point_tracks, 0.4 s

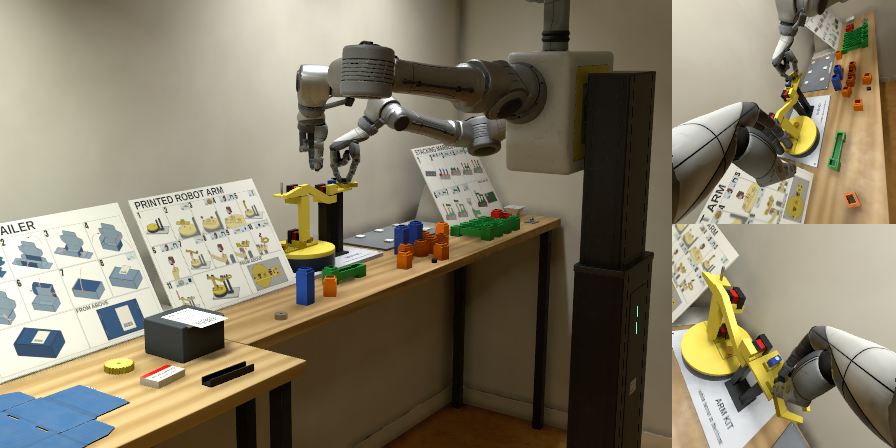R 22 -136 2547, -2 98 19, -99 -4 11, 3, tips 16 37 134, 17 63 136, 7 49 68, -11 46 60. L -47 -148 2181, 1 98 19, 12 19 -97, 20, tips 16 -32 134, 25 -68 135, 7 -69 135, -11 -44 71. Base. Camera 604, 0 -98 -20
0: (343.5, 134.1, 2.524)
1: (346.7, 176.0, 2.545)
2: (338.9, 175.7, 2.548)
3: (0.016, 0.037, 0.134)
4: (0.017, 0.063, 0.136)
5: (0.007, 0.049, 0.068)
6: (-0.011, 0.046, 0.060)
10: (315.4, 114.1, 2.158)
11: (316.7, 164.1, 2.161)
12: (315.2, 162.0, 2.200)
13: (0.016, -0.032, 0.134)
14: (0.025, -0.068, 0.135)
15: (0.007, -0.069, 0.135)
16: (-0.011, -0.044, 0.071)
base: (0.000, 0.000, 0.000)

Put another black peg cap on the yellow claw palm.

0: (343.6, 135.2, 2.524)
1: (346.3, 177.0, 2.546)
2: (339.4, 176.8, 2.548)
3: (0.018, 0.055, 0.128)
4: (0.020, 0.046, 0.129)
6: (-0.011, 0.045, 0.061)
10: (315.3, 114.2, 2.158)
11: (316.6, 164.1, 2.162)
12: (315.0, 162.1, 2.201)
13: (0.015, -0.032, 0.134)
